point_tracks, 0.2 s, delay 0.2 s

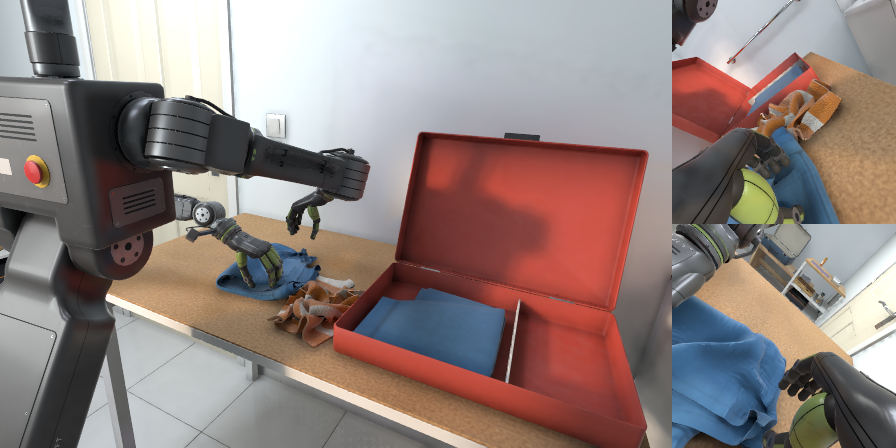R -99 26 1167, -9 93 34, -92 -21 33, 50, tips 15 14 124, 21 79 125, 4 79 125, -13 80 121, -27 82 110. L -188 148 993, 24 95 22, -91 14 40, 46, tips 14 -16 124, 21 -77 125, 4 -77 125, -13 -77 122, -28 -79 110. Base. Camera 501, 4 -94 -33
0: (304.4, 193.1, 1.126)
1: (312.5, 234.3, 1.156)
2: (291.6, 229.3, 1.179)
3: (0.015, 0.014, 0.124)
4: (0.021, 0.079, 0.125)
5: (0.004, 0.079, 0.125)
6: (-0.013, 0.080, 0.121)
7: (-0.027, 0.082, 0.110)
10: (247.1, 237.2, 0.967)
11: (250.2, 282.6, 1.006)
12: (271.9, 280.5, 0.980)
13: (0.014, -0.016, 0.124)
14: (0.021, -0.077, 0.125)
15: (0.004, -0.077, 0.125)
16: (-0.013, -0.077, 0.122)
17: (-0.028, -0.079, 0.110)
base: (0.000, 0.000, 0.000)

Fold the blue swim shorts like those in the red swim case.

0: (304.4, 193.1, 1.126)
1: (312.6, 234.4, 1.156)
2: (291.5, 229.3, 1.179)
4: (0.021, 0.078, 0.125)
5: (0.004, 0.078, 0.125)
6: (-0.013, 0.079, 0.121)
7: (-0.027, 0.081, 0.109)
10: (254.7, 223.4, 0.969)
11: (251.6, 267.8, 1.013)
12: (273.9, 268.7, 0.990)
13: (0.015, -0.017, 0.124)
15: (0.004, -0.078, 0.125)
